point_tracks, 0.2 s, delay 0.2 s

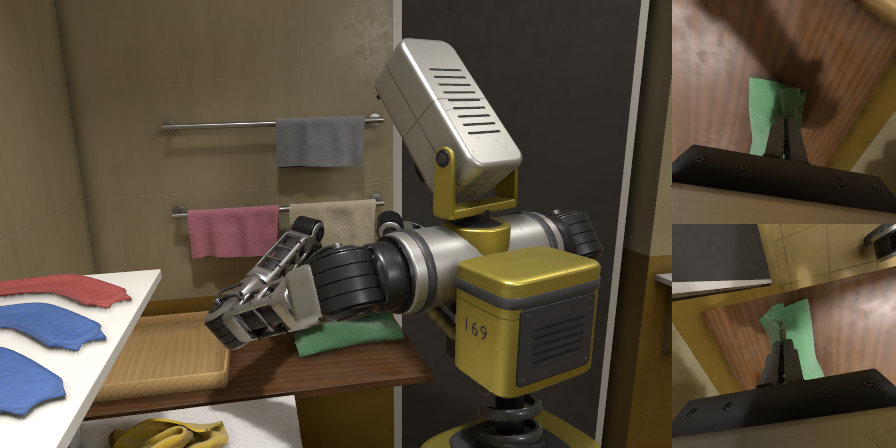R 122 191 1211, -2 88 47, 17 46 -87, 4. L -68 203 1174, -2 90 44, -23 -43 87, 4. Base. Camera 571, -3 -97 -23
0: (386.1, 257.9, 1.155)
1: (381.8, 295.3, 1.222)
2: (384.2, 300.9, 1.201)
10: (307.0, 263.5, 1.122)
11: (306.6, 302.8, 1.185)
12: (308.3, 308.4, 1.164)
base: (0.000, 0.000, 0.000)

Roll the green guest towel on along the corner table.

0: (389.4, 258.5, 1.136)
1: (384.5, 296.1, 1.204)
2: (387.2, 302.3, 1.182)
10: (308.7, 264.3, 1.103)
11: (307.9, 303.5, 1.168)
12: (309.7, 309.9, 1.145)
